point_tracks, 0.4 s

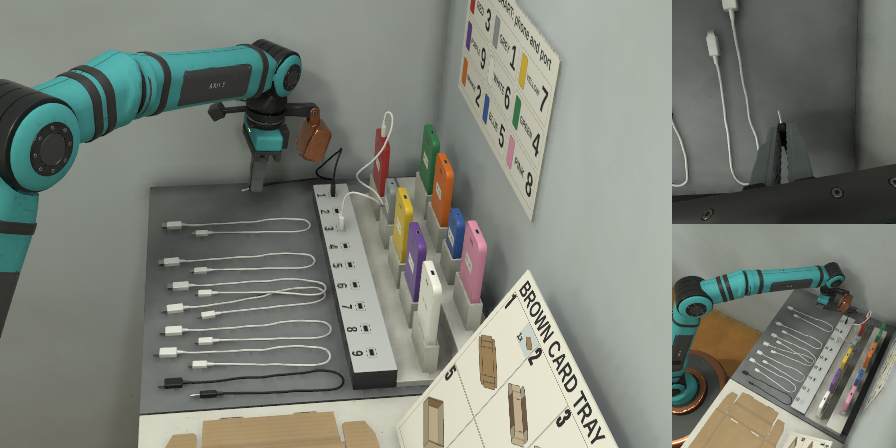R -145 -76 1748, -16 84 52, -27 -54 80, 8. Base. Camera 976, 3 -83 -56
0: (263.0, 122.2, 1.685)
1: (256.6, 185.2, 1.736)
2: (253.5, 177.4, 1.759)
base: (0.000, 0.000, 0.000)

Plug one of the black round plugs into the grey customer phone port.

0: (280.1, 88.0, 1.615)
1: (290.5, 152.1, 1.675)
2: (288.7, 146.6, 1.691)
base: (0.000, 0.000, -0.001)
